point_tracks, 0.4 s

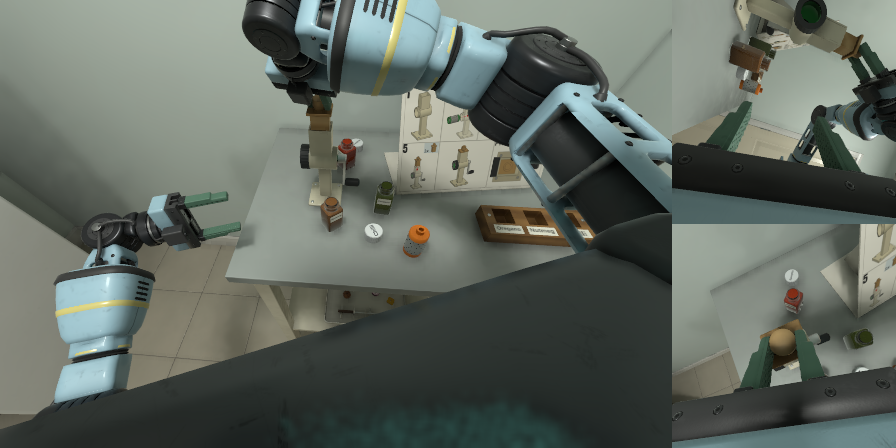R -35 -244 507, 17 3 99, 96 24 -17, 26. L -219 -23 518, 96 -22 17, -3 -70 -71, 72. Base. Camera 533, 0 -60 -80
0: (299.2, 61.3, 0.389)
1: (306.8, 98.8, 0.511)
2: (328.8, 102.4, 0.503)
10: (164.1, 224.7, 0.497)
11: (219.4, 194.2, 0.485)
12: (234.5, 227.6, 0.551)
base: (0.000, 0.000, 0.000)

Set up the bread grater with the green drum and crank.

0: (299.7, 65.2, 0.393)
1: (309.6, 101.8, 0.514)
2: (326.4, 104.6, 0.508)
10: (164.3, 224.9, 0.498)
11: (219.6, 194.3, 0.485)
12: (234.7, 227.7, 0.551)
